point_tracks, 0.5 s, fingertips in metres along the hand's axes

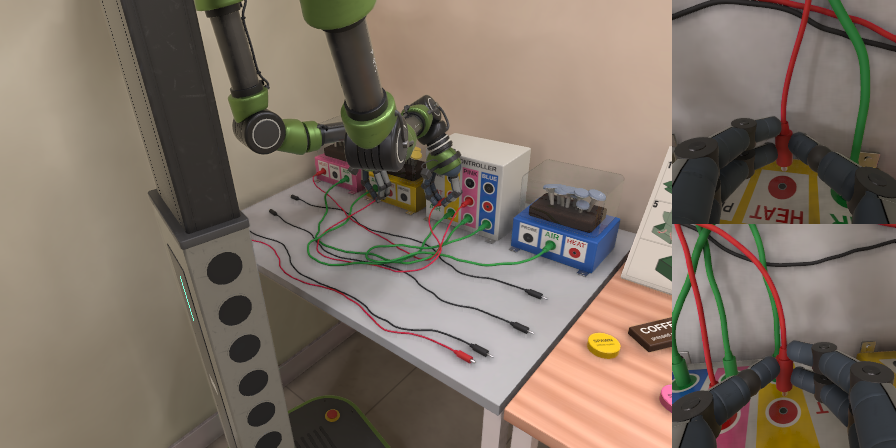R 276 -63 1280, 6 80 59, -76 -35 55, 5, tips 0 -12 144, 12 10 146, -12 11 146. L 125 -84 1453, 23 88 42, -61 -20 76, 5, tips 0 12 144, 12 -10 146, -12 -11 146. Base. Camera 701, -10 -87 -49
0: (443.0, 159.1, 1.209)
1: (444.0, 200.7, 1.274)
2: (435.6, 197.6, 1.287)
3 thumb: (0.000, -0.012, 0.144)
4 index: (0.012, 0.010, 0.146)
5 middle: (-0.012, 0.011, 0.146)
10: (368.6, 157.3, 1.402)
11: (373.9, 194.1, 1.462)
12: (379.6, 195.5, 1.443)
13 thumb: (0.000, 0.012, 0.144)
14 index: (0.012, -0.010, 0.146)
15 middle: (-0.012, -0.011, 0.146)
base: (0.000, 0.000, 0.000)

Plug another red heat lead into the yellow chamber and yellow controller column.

0: (446.3, 157.6, 1.215)
1: (446.6, 198.5, 1.282)
2: (439.9, 196.2, 1.292)
3 thumb: (0.000, 0.007, 0.135)
4 index: (0.012, -0.004, 0.139)
5 middle: (-0.012, -0.004, 0.140)
10: (371.8, 156.2, 1.411)
11: (377.9, 192.9, 1.469)
12: (382.3, 193.9, 1.453)
13 thumb: (0.000, -0.007, 0.135)
14 index: (0.012, 0.004, 0.139)
15 middle: (-0.012, 0.005, 0.139)
